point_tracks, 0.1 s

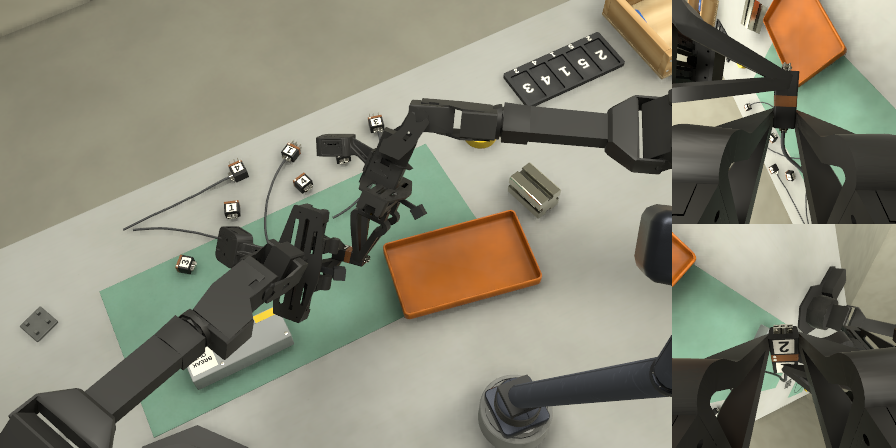R 33 37 1190, -37 87 32, -29 22 -93, 24. L -1 39 1192, 46 -13 88, -20 95 24, 17. Camera 1227, -9 -50 -86
0: (393.5, 171.8, 1.152)
1: (363.3, 245.6, 1.211)
2: (354.9, 253.6, 1.170)
10: (290.3, 266.8, 1.087)
11: (331.5, 264.2, 1.197)
12: (336.8, 238.9, 1.188)

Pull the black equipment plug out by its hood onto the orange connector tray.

0: (393.5, 172.1, 1.152)
1: (362.4, 246.7, 1.207)
2: (355.9, 252.9, 1.175)
10: (290.4, 267.2, 1.087)
11: (332.2, 261.1, 1.196)
12: (336.1, 242.6, 1.189)
